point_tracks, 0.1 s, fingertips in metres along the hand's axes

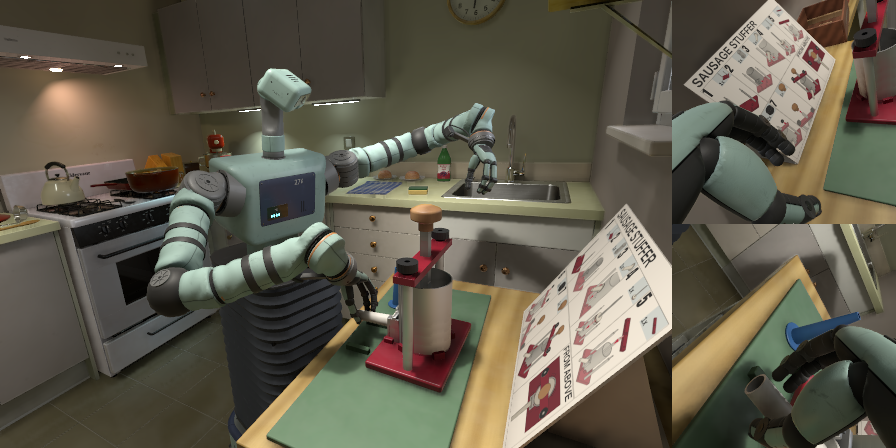R 58 186 762, 26 95 15, 53 -27 80, 35, tips 12 15 104, 18 63 106, 3 63 105. L 352 -93 920, -27 95 18, -27 -25 93, 39, tips 13 -13 104, 18 -65 106, 4 -65 105. Base. Camera 448, -6 -96 -28
0: (348.1, 257.9, 0.744)
1: (356.1, 317.9, 0.740)
2: (368.5, 305.7, 0.784)
3 thumb: (0.012, 0.015, 0.104)
4 index: (0.018, 0.063, 0.106)
5 middle: (0.003, 0.063, 0.105)
10: (490.5, 139.8, 0.899)
11: (466.8, 184.6, 0.948)
12: (481.5, 188.4, 0.893)
13 thumb: (0.013, -0.013, 0.104)
14 index: (0.018, -0.065, 0.106)
15 middle: (0.004, -0.065, 0.105)
base: (0.000, 0.000, 0.000)

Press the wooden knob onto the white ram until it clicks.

0: (348.2, 257.6, 0.745)
1: (356.3, 317.6, 0.741)
2: (368.5, 305.4, 0.785)
4 index: (0.018, 0.064, 0.106)
10: (490.4, 139.8, 0.899)
11: (466.7, 184.6, 0.948)
12: (481.5, 188.4, 0.893)
14 index: (0.018, -0.066, 0.106)
15 middle: (0.004, -0.066, 0.105)
